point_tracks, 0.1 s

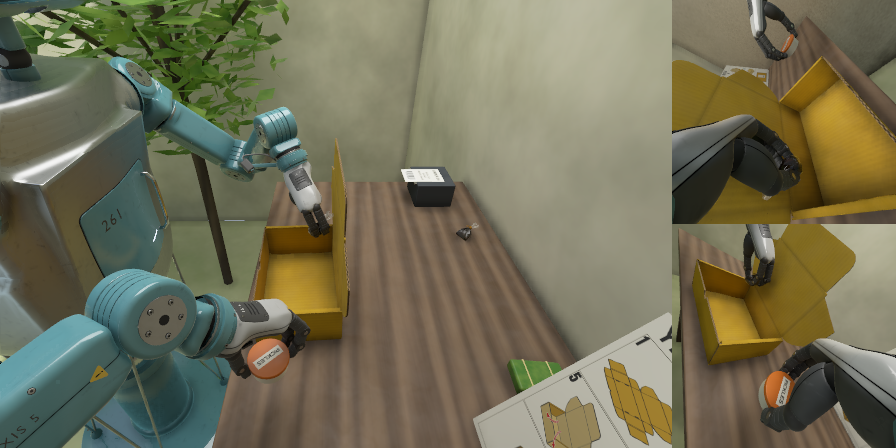R -96 186 470, -1 79 61, 80 -36 48, 49, tips 15 14 124, 21 77 125, 4 78 126. L -44 8 723, 23 70 68, -44 -55 71, 11, tips 16 -33 124, 21 -59 125, 4 -59 125. Base. Camera 562, 1 -80 -60
0: (255.2, 299.3, 0.397)
1: (243.9, 368.9, 0.454)
2: (288.0, 342.3, 0.487)
3: (0.015, 0.014, 0.124)
4: (0.021, 0.077, 0.125)
5: (0.004, 0.078, 0.126)
10: (297.8, 183.4, 0.642)
11: (311.7, 222.8, 0.734)
12: (317.4, 230.8, 0.712)
13: (0.016, -0.033, 0.124)
14: (0.021, -0.059, 0.125)
15: (0.004, -0.059, 0.125)
base: (0.000, 0.000, 0.000)

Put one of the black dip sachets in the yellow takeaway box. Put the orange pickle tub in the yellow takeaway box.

0: (255.2, 299.2, 0.397)
1: (249.0, 365.8, 0.457)
2: (283.5, 344.9, 0.483)
3: (0.015, 0.024, 0.123)
4: (0.021, 0.072, 0.125)
5: (0.004, 0.074, 0.125)
10: (298.8, 203.5, 0.671)
11: (312.9, 240.3, 0.759)
12: (316.4, 245.5, 0.745)
13: (0.016, -0.036, 0.123)
14: (0.021, -0.057, 0.124)
15: (0.004, -0.058, 0.125)
